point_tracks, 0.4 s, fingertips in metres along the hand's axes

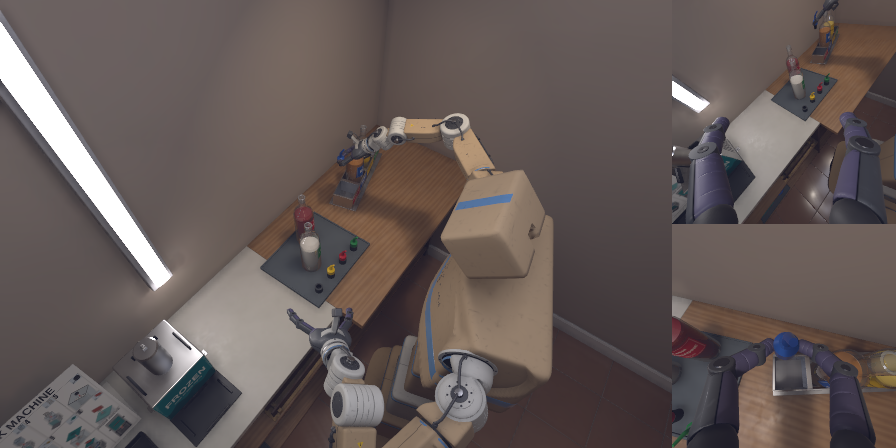R 22 -265 1611, -65 19 74, 42 -72 55, 22, tips 0 -17 145, 0 22 146. L -38 219 977, -23 -32 92, 97 4 26, 126, tips 0 75 146, 0 -74 147. Base. Camera 1397, 0 -61 -80
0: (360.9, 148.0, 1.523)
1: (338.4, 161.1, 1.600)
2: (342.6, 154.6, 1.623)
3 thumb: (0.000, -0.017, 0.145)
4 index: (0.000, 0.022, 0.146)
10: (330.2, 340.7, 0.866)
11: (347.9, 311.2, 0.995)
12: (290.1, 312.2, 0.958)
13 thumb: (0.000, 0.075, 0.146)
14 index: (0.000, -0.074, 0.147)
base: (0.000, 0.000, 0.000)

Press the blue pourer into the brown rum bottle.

0: (367.9, 126.0, 1.548)
1: (345.6, 137.8, 1.629)
2: (348.4, 134.0, 1.643)
3 thumb: (0.000, 0.019, 0.123)
4 index: (0.000, -0.031, 0.106)
10: (330.3, 340.6, 0.866)
11: (348.0, 311.2, 0.995)
12: (290.2, 312.1, 0.958)
base: (0.000, 0.000, 0.001)
